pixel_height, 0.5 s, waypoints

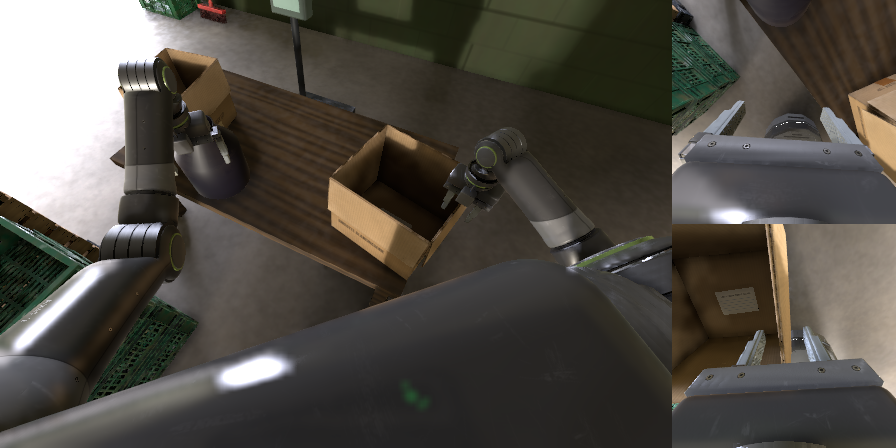R 305 592 384, 0 100 0, 77 0 -63, 55. L -318 496 453, -1 100 3, 95 0 31, 110. Camera 849, 0 86 50, 100 0 0

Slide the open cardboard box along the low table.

R447191297507454502500 L199162353
